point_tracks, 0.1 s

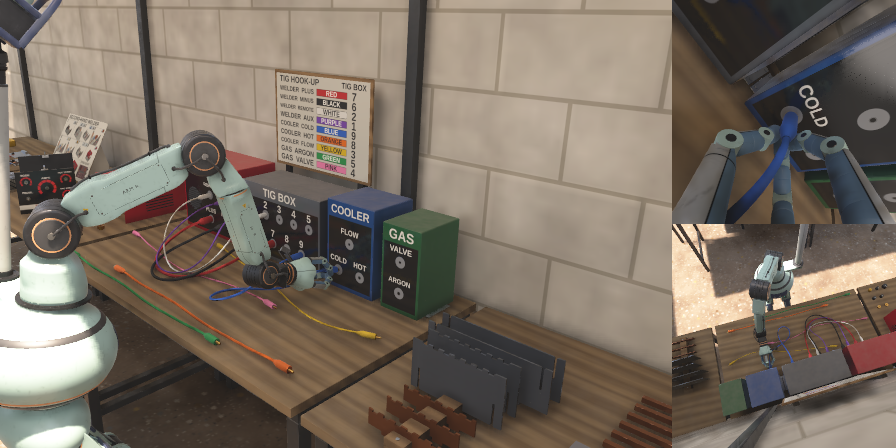R -23 144 1786, 68 6 73, 71 -28 -64, 0, tips 0 -10 143, -1 9 140, -3 -1 139. Base. Camera 782, 1 -94 -33
0: (296.9, 273.1, 1.699)
1: (324.7, 273.8, 1.793)
2: (329.6, 272.3, 1.780)
3: (0.000, -0.010, 0.143)
4: (-0.001, 0.009, 0.140)
5: (-0.003, -0.001, 0.139)
base: (0.000, 0.000, 0.000)

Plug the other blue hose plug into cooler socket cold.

0: (296.5, 272.3, 1.699)
1: (321.6, 273.7, 1.800)
2: (331.9, 270.4, 1.773)
3: (0.000, 0.000, 0.135)
4: (-0.008, -0.004, 0.130)
5: (0.005, -0.003, 0.130)
